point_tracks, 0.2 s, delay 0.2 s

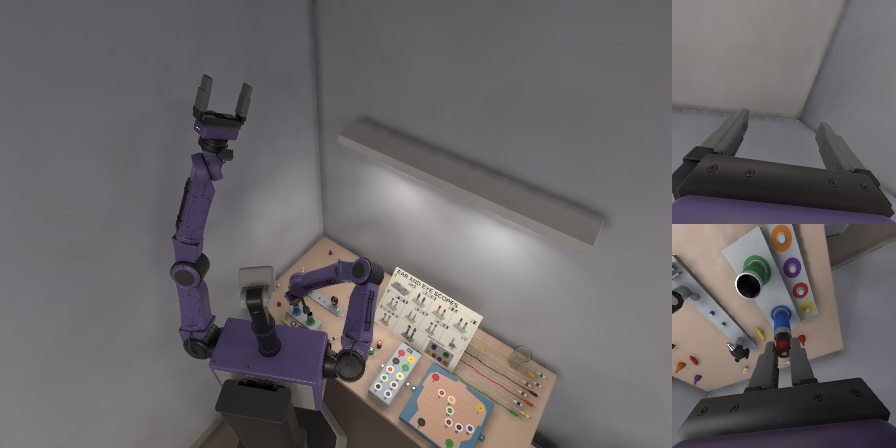R -178 336 1669, -17 48 86, -80 44 -41, 20. L -247 -315 870, 37 -82 -43, 65 -10 75, 94. Base. Camera 1577, -1 -68 -73
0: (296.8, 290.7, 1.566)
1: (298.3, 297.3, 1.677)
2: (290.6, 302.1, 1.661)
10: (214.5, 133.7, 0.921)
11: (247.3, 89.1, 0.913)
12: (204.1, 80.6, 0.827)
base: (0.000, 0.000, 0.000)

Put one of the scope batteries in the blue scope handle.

0: (297.2, 292.3, 1.574)
1: (296.8, 299.9, 1.681)
2: (292.9, 302.4, 1.673)
10: (214.4, 133.7, 0.921)
11: (247.3, 89.2, 0.913)
12: (204.0, 80.6, 0.827)
